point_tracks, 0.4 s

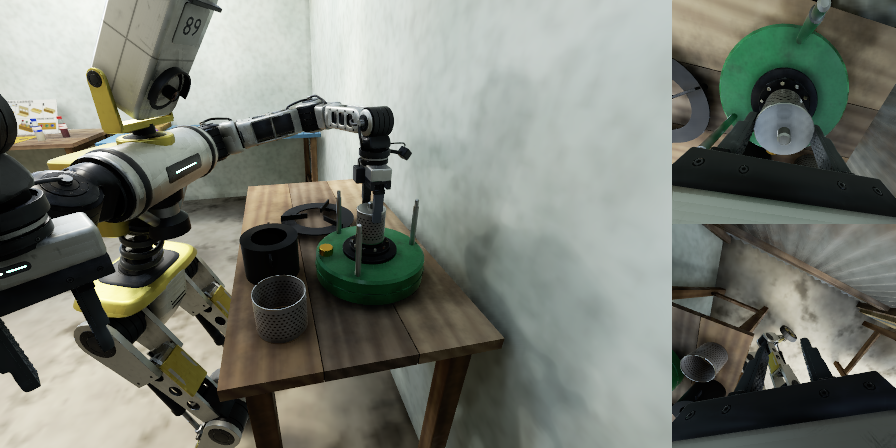R -250 121 282, 1 89 46, -67 34 -66, 45. L 86 -33 745, 0 89 45, 21 44 -87, 72. Base. Camera 1290, -1 -89 -45
0: (-0.1, 241.5, 0.228)
1: (106.9, 332.4, 0.304)
2: (18.1, 376.8, 0.261)
10: (372.8, 161.5, 0.690)
11: (376.4, 217.7, 0.704)
12: (364.6, 202.5, 0.785)
base: (0.000, 0.000, 0.000)

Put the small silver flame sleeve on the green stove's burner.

0: (-0.3, 241.5, 0.228)
1: (106.8, 332.5, 0.304)
2: (18.0, 376.8, 0.261)
10: (372.4, 168.0, 0.697)
11: (375.4, 222.6, 0.715)
12: (365.0, 208.6, 0.787)
